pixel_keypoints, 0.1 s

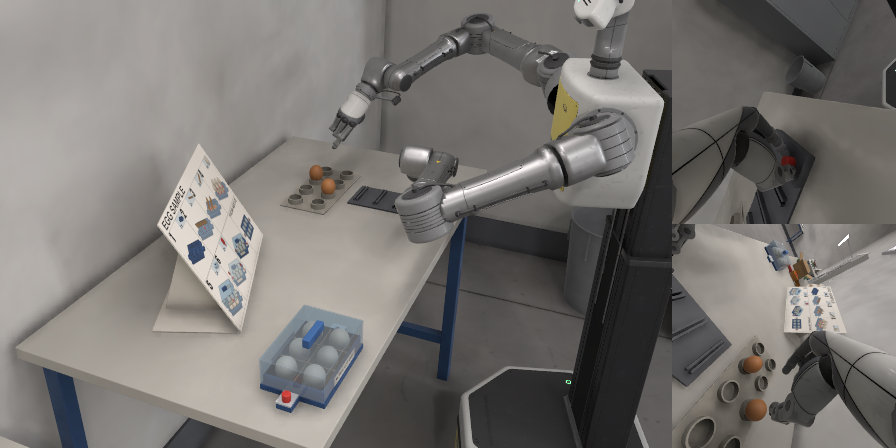R 12 -243 2065, -43 71 55, -39 41 -83, 30, tips 13 19 134, 16 83 135, 7 47 80, -11 43 71. L 231 -57 1978, -28 64 72, -72 35 -60, 3, tips 16 -37 134, 18 -65 135, 7 -47 75, -11 -44 66. Base. Camera 936, 1 -88 -48

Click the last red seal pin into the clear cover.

R521327500506370502499380498t500500500i500500500m500500500r500500500 L597420497579464499582462496t501484494i502516494m500500497r500499497 B500500500
